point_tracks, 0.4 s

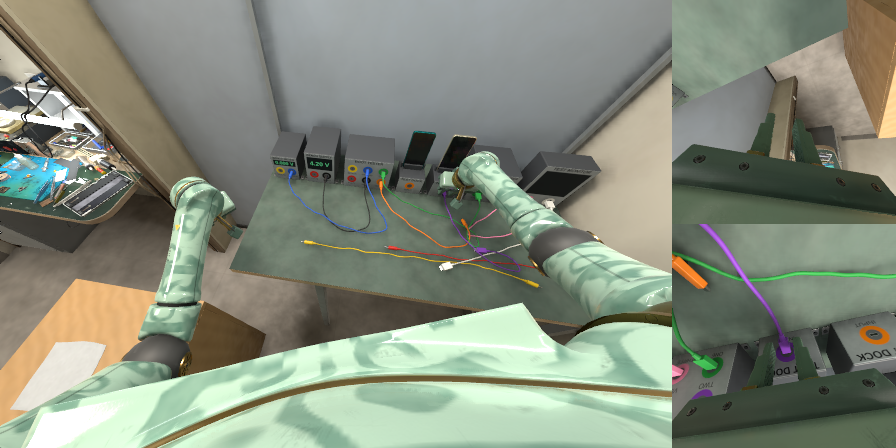R 390 -114 795, 7 16 99, -99 -13 9, 26. L -343 -15 643, -32 16 93, -75 56 -35, 26. Base. Head -11 57. Camera 654, 0 -55 -84
0: (461.4, 179.0, 0.677)
1: (451.5, 191.6, 0.793)
2: (438.2, 190.2, 0.797)
10: (206.7, 208.7, 0.531)
11: (208.0, 222.3, 0.634)
12: (223.0, 213.5, 0.651)
base: (0.000, 0.000, 0.000)
head: (-0.190, 0.988)

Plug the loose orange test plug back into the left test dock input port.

0: (464.1, 177.0, 0.658)
1: (453.6, 190.2, 0.774)
2: (440.0, 188.7, 0.778)
10: (206.9, 208.7, 0.531)
11: (208.1, 222.2, 0.635)
12: (223.1, 213.4, 0.651)
